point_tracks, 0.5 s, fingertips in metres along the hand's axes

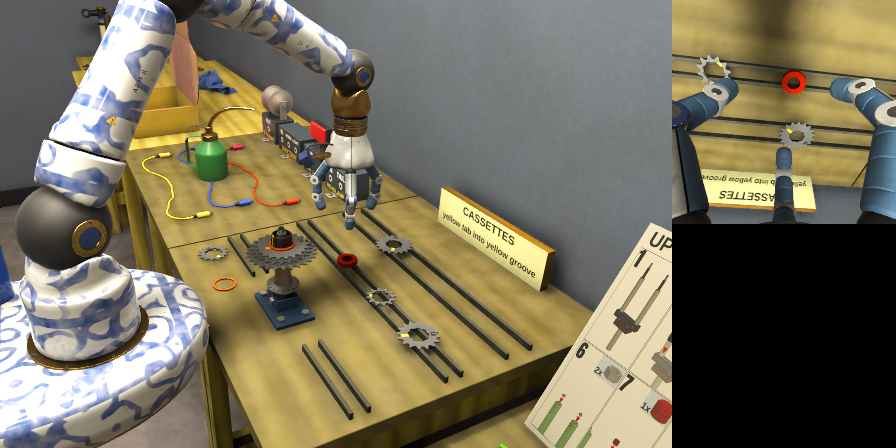R 21 -28 1040, -2 89 45, -6 -45 89, 90, tips 0 -53 147, 46 27 147, -46 27 146. Base. Camera 603, 2 -89 -46
0: (348.6, 146.7, 0.985)
1: (348.7, 221.2, 0.991)
2: (344.1, 195.8, 1.089)
3 thumb: (0.000, -0.053, 0.147)
4 index: (0.046, 0.027, 0.147)
5 middle: (-0.046, 0.027, 0.146)
base: (0.000, 0.000, 0.000)

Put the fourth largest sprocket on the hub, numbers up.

0: (387.3, 162.7, 1.082)
1: (393.2, 230.3, 1.090)
2: (375.2, 206.3, 1.185)
3 thumb: (0.000, -0.052, 0.147)
5 middle: (-0.047, 0.027, 0.146)
